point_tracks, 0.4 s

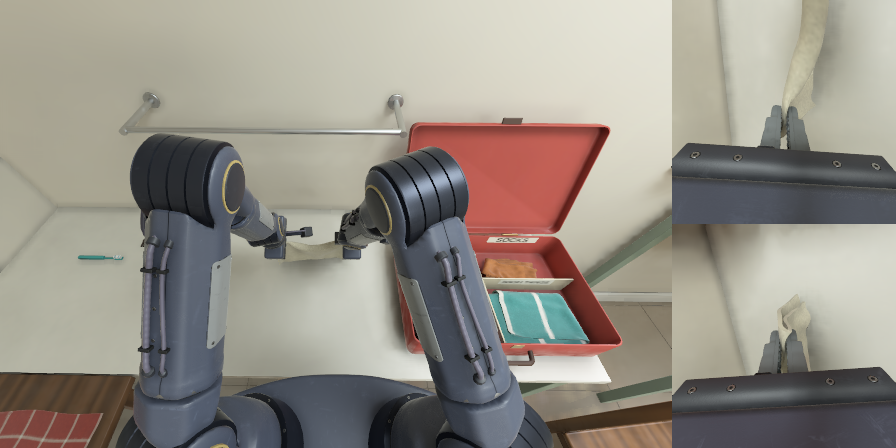R 40 56 842, -1 18 98, 0 98 -18, 6. L -159 54 834, 0 19 98, 0 98 -19, 6. Base. Head 0 50. Camera 820, 0 -64 -77
0: (350.9, 236.3, 0.724)
1: (348.4, 237.3, 0.845)
2: (348.4, 246.0, 0.840)
10: (273.1, 235.4, 0.716)
11: (281.4, 245.7, 0.832)
12: (281.8, 236.9, 0.837)
base: (0.000, 0.000, 0.000)
head: (0.000, 0.874)

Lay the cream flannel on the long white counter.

0: (351.0, 250.7, 0.729)
1: (348.4, 247.8, 0.850)
2: (348.4, 256.6, 0.846)
10: (273.3, 250.2, 0.723)
11: (281.6, 256.5, 0.840)
12: (281.9, 247.6, 0.843)
head: (-0.003, 0.872)
